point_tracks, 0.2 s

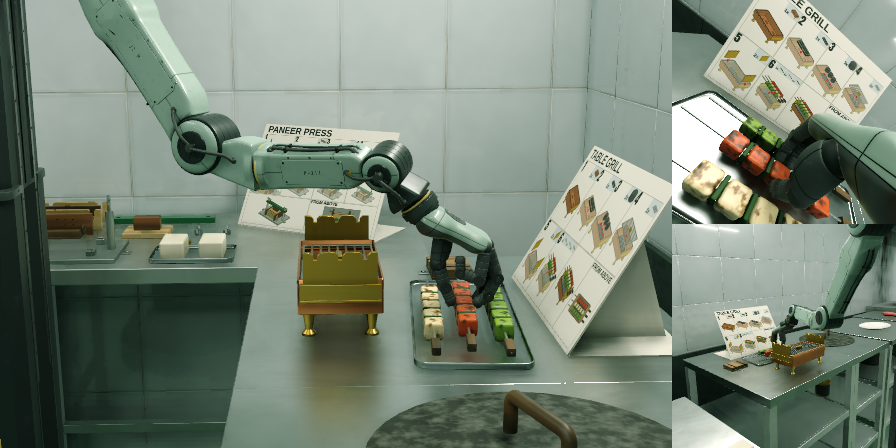R 217 122 1585, 4 97 22, 100 -3 -7, 25, tips 19 34 149, 30 78 150, 8 78 150, -13 49 71. Base. Camera 529, -1 -97 -23
0: (462.1, 225.9, 1.558)
1: (449.6, 295.2, 1.586)
2: (476.5, 294.5, 1.583)
3: (0.019, 0.034, 0.149)
4: (0.030, 0.078, 0.150)
5: (0.008, 0.078, 0.150)
6: (-0.013, 0.049, 0.071)
base: (0.000, 0.000, 0.000)

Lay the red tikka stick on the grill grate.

0: (462.5, 211.9, 1.552)
1: (454.3, 281.6, 1.580)
2: (472.6, 281.1, 1.578)
3: (0.021, 0.060, 0.140)
4: (0.029, 0.065, 0.146)
5: (0.007, 0.067, 0.145)
6: (-0.013, 0.050, 0.069)
